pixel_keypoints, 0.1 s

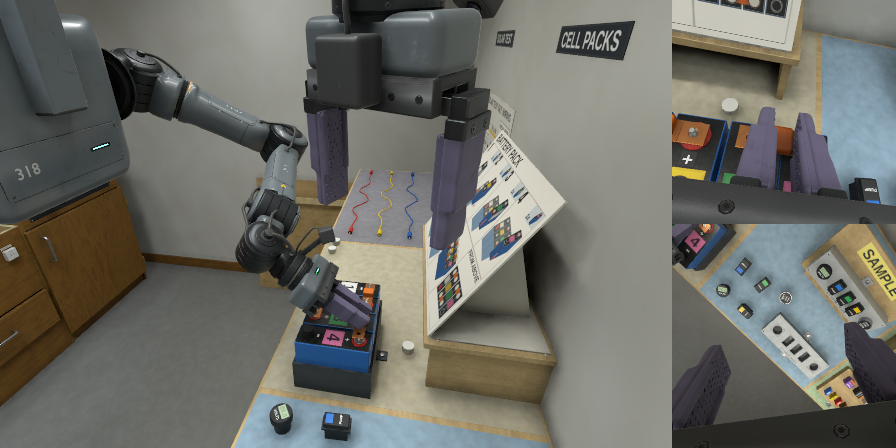R 35 -15 271, 5 86 50, 73 31 -61, 94. L 43 157 630, 82 57 9, -21 44 -87, 17. Base. Camera 563, -2 -89 -45

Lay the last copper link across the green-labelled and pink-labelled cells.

R550192500 L467580504522647508525629500 B500500500
